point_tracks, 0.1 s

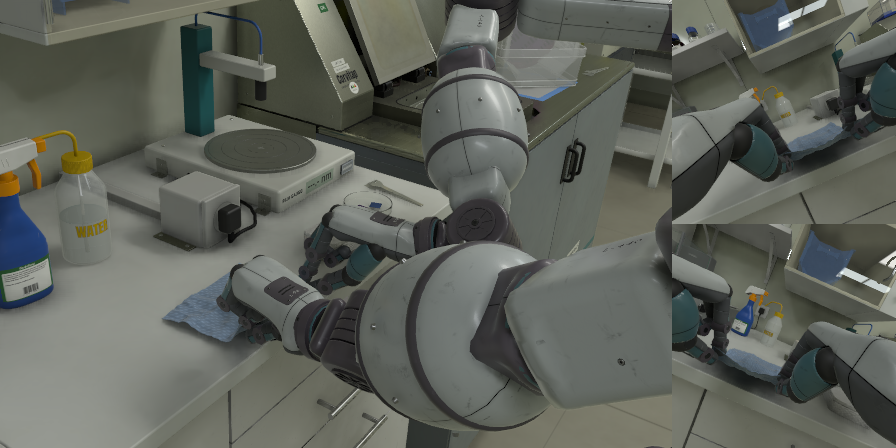R -35 77 1045, -62 62 48, -66 -75 12, 0, tips 21 46 154, 25 64 155, 9 54 84. L -111 125 946, -38 47 79, 65 75 -13, 0, tips 22 -44 153, 26 -63 155, 9 -54 84. Camera 594, 5 -89 -46
0: (364.8, 224.4, 0.988)
1: (314.5, 283.4, 1.044)
2: (305.2, 272.5, 1.047)
3: (0.021, 0.046, 0.154)
4: (0.025, 0.064, 0.155)
5: (0.009, 0.054, 0.084)
10: (277.8, 283.7, 0.850)
11: (252.1, 328.4, 0.944)
12: (242.0, 316.3, 0.947)
13: (0.022, -0.044, 0.153)
14: (0.026, -0.063, 0.155)
15: (0.009, -0.054, 0.084)

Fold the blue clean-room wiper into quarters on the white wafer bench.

0: (345.2, 203.7, 0.994)
1: (303.5, 270.7, 1.046)
2: (293.4, 261.0, 1.050)
3: (0.022, 0.058, 0.150)
4: (0.027, 0.052, 0.151)
5: (0.009, 0.054, 0.080)
10: (255.3, 259.7, 0.854)
11: (240.9, 315.2, 0.945)
12: (230.0, 304.3, 0.949)
13: (0.022, -0.057, 0.150)
14: (0.027, -0.053, 0.151)
15: (0.009, -0.054, 0.080)
